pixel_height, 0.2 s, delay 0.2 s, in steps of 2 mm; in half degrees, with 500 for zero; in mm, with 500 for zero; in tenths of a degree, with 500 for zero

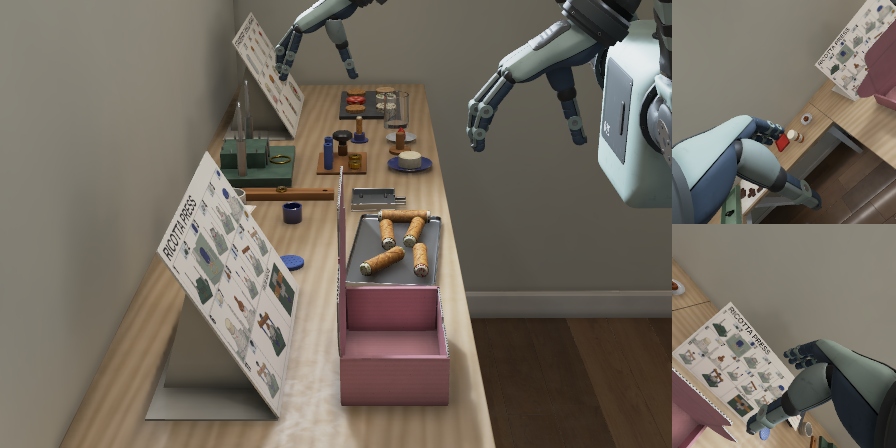R -33 334 1362, 0 100 1, -100 0 3, 81, tips 13 -10 103, 18 89 104, 3 90 105, -11 90 102. L 183 291 913, 0 100 1, 100 0 -3, 81, tips 13 10 103, 18 -89 104, 3 -89 105, -11 -90 102. Base. Camera 1638, -1 39 92, 100 2 0

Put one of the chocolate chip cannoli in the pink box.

R317071652500500500500 L525131674500500500500 B500501500
